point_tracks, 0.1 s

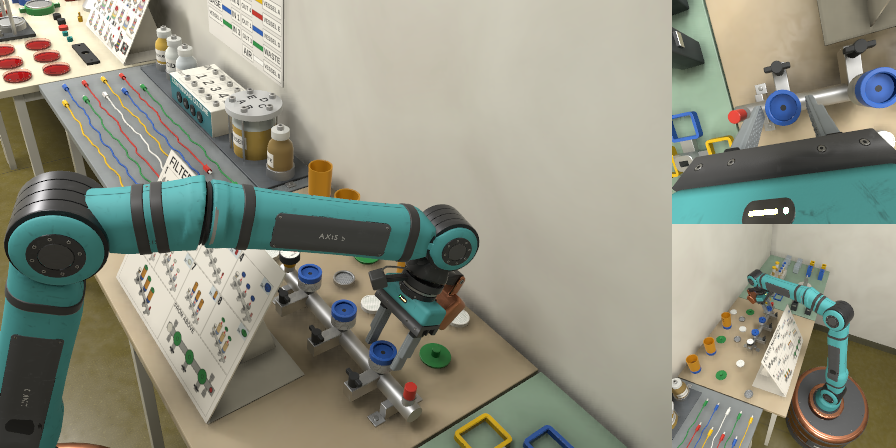R 83 211 1052, -39 85 35, -56 -52 64, 58. Base. Camera 901, 5 -79 -61
0: (415.4, 290.6, 1.009)
1: (399.0, 364.2, 1.027)
2: (370.4, 333.8, 1.077)
base: (0.000, 0.000, 0.000)

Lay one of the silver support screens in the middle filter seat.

0: (416.9, 285.7, 1.004)
1: (400.3, 359.8, 1.021)
2: (371.6, 329.5, 1.072)
